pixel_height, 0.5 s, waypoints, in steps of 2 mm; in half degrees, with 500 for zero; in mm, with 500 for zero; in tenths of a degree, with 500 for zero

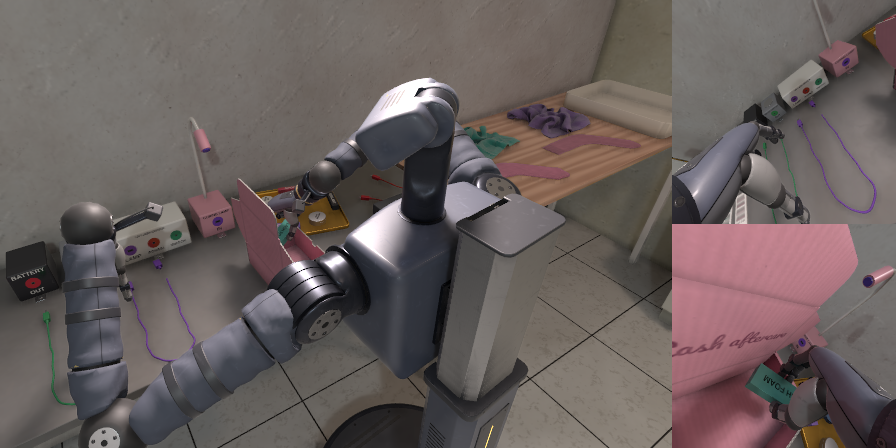R -160 682 913, -10 99 4, -93 -11 36, 30, tips 15 23 124, 24 68 125, 6 68 125, -10 43 56, -22 42 51. L -442 584 644, 0 100 0, 59 0 -81, 96, tips 15 12 123, 23 -106 124, 6 -106 125, -10 -40 66, -21 -39 60. Base. Camera 1588, -1 58 81, 100 2 0

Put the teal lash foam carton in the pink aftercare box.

R278236453500504501485t501511498i500495499m500494498r500499500l501500500 L118277502500500500500t500500500i500500500m500500500r500500500l499500500 B500500500
